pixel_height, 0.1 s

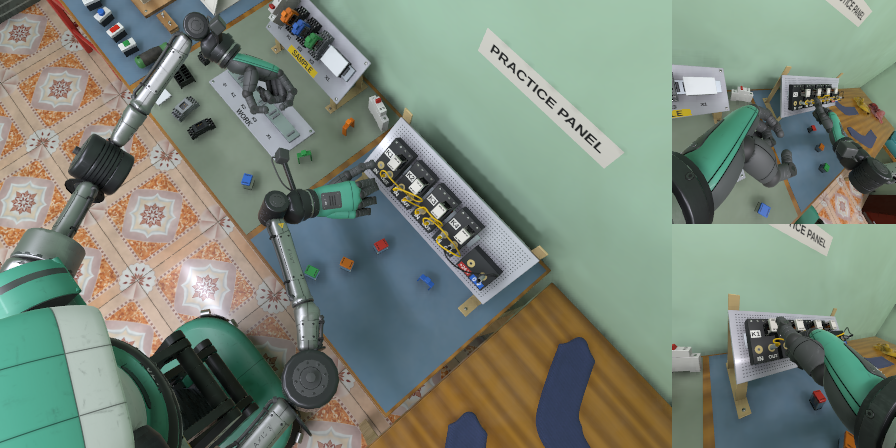R 50 991 404, 43 79 45, 90 -43 -11, 0, tips 64 96 80, 22 55 80, 4 55 85, -12 51 79, -29 49 69. L -129 886 524, 23 47 -85, -90 -23 -38, 12, tips 18 -28 106, 18 -66 108, 6 -44 74, -10 -40 66, -22 -39 60. Base. Camera 1125, 0 95 30, 100 0 0

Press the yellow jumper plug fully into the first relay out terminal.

R354197131513504497500t500500500i501500500m500500500r500500500l500500501 L274113238500500500501t500500500i500500500m500500499r500500500l500500500 B500500500
